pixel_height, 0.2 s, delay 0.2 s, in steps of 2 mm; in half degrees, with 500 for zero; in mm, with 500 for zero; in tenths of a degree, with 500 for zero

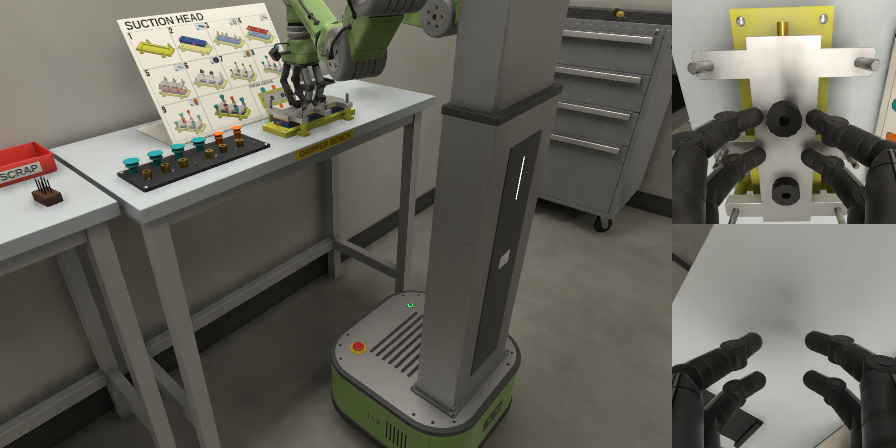R 67 304 1454, 0 100 0, -6 0 -100, 33, tips 19 -24 147, 18 25 147, -18 24 147, -18 -24 147. L -90 336 1185, 0 100 0, -69 0 72, 33, tips 18 25 146, 18 -24 146, -18 -23 146, -18 23 146. Base. Camera 1258, -1 51 86, 100 2 0

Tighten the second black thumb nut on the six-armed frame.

R359062477500500500499i500500500m500500500r500500500 L296099462500394500501t500500500i500499500m500499500r500501500 B500500500
